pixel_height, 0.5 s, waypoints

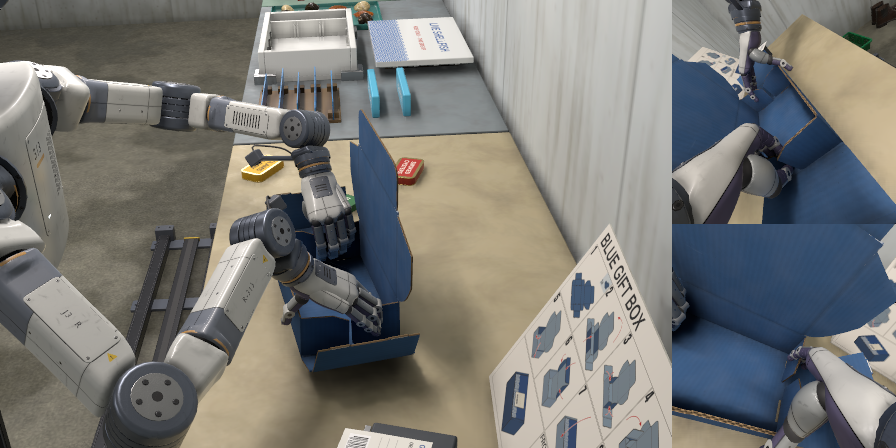R -43 792 1144, -9 97 23, 100 7 6, 96, tips 15 -22 117, 21 115 118, 5 115 120, -13 116 116, -28 112 97. L -57 798 1373, 7 100 2, -26 0 97, 0, tips 16 -45 121, 20 -58 124, 4 -58 124, -13 -57 122, -28 -58 109. Base. Camera 843, -2 48 88, 100 4 0

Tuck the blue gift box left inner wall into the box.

R328323042501500501500t502505502i491497501m512493501r500500500l500501499 L324256031500500500501t501487495i500509497m501505499r501502499l501502499 B500500500
